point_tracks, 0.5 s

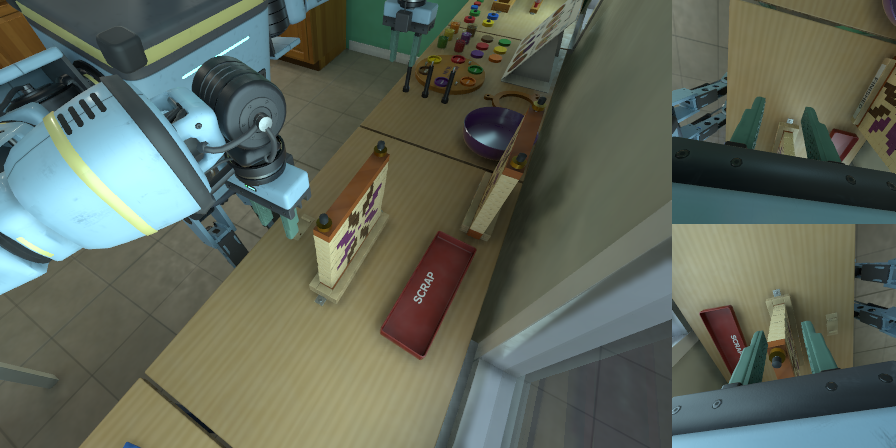R -89 -1 476, 3 57 82, -85 -41 32, 40. L 170 -423 778, 2 58 81, 86 41 -31, 42. Base. Camera 733, -2 -58 -81
0: (259.6, 166.3, 0.377)
1: (293.2, 230.2, 0.466)
2: (262.6, 214.4, 0.485)
10: (410.4, 1.8, 0.680)
11: (413.2, 59.9, 0.768)
12: (390.7, 54.1, 0.788)
base: (0.000, 0.000, 0.000)

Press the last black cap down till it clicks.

0: (206.9, 182.2, 0.346)
1: (253.3, 247.7, 0.434)
2: (222.2, 230.0, 0.453)
10: (410.4, 1.5, 0.681)
11: (413.2, 59.7, 0.769)
12: (390.7, 53.8, 0.788)
